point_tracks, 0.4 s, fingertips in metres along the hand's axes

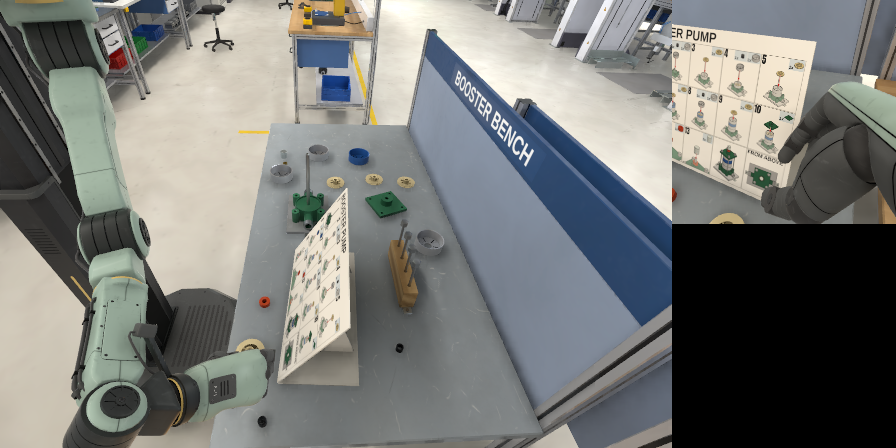R -165 250 626, -8 19 98, 99 -5 10, 17, tips 19 31 149, 20 81 150, 8 52 90, -13 48 80. Base. Camera 808, 4 -73 -68
0: (234.7, 370.9, 0.509)
1: (238.1, 356.1, 0.624)
2: (258.0, 354.3, 0.628)
3 thumb: (0.019, 0.031, 0.149)
4 index: (0.020, 0.081, 0.150)
5 middle: (0.008, 0.052, 0.090)
6 ring: (-0.013, 0.048, 0.080)
base: (0.000, 0.000, 0.000)

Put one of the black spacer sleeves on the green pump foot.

0: (205.6, 391.6, 0.527)
1: (218.8, 384.0, 0.639)
2: (237.8, 385.8, 0.638)
4 index: (0.020, 0.082, 0.150)
6 ring: (-0.014, 0.048, 0.080)
